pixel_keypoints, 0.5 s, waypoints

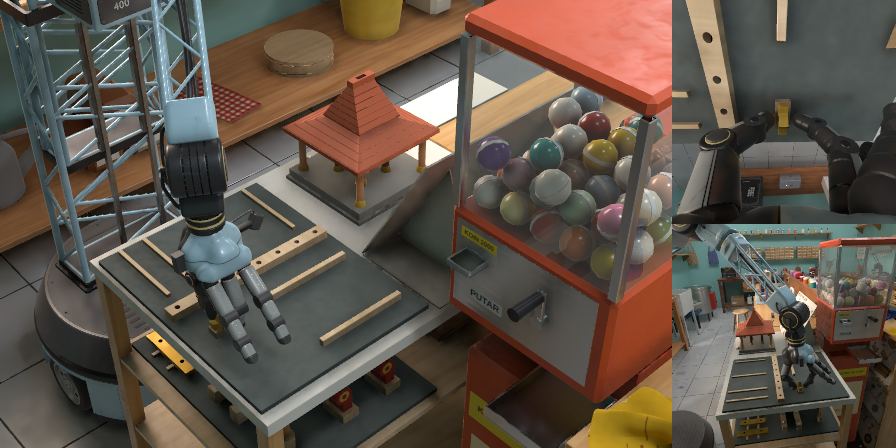R -183 145 1688, 7 82 57, 64 40 -65, 23, tips 0 -24 176, 30 124 157, 0 22 178, -30 121 160. Camera 2041, -2 -79 -62

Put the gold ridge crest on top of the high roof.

R375545500381629498391641503t500504500i500500500m500490500r500504497
